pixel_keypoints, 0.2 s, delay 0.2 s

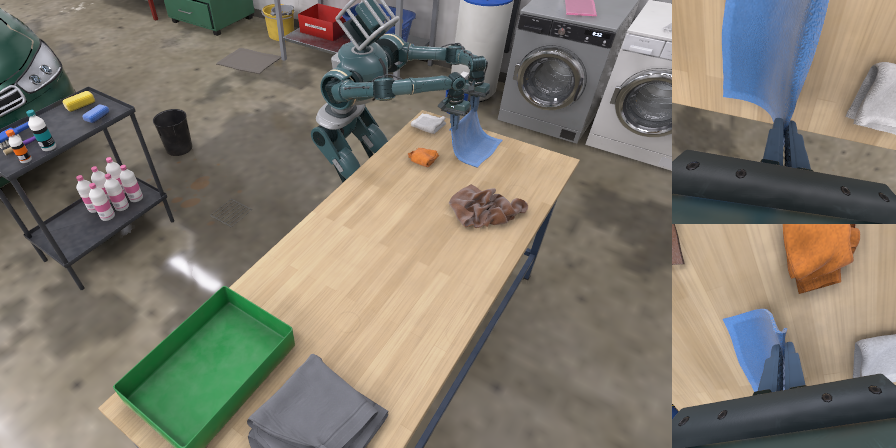R 515 -424 2150, 12 75 65, -78 -33 53, 4. L 628 -526 2250, 12 76 64, -77 -34 54, 4. Base. Camera 1350, -4 -72 -69

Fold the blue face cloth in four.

R614303492614341494612340491 L634276493632313492634314495 B500500500
